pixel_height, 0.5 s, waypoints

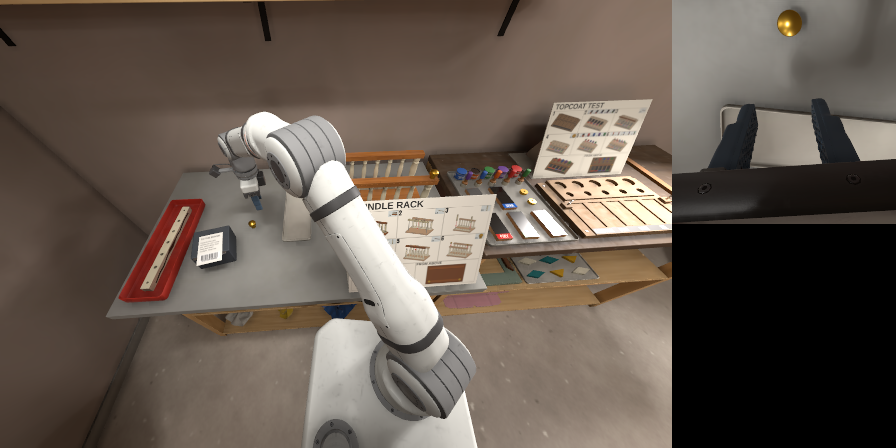R -271 566 545, 0 100 0, -27 0 96, 42. Base. Camera 706, 0 79 62, 100 0 0

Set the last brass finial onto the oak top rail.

R248215067499463501500 B500500500
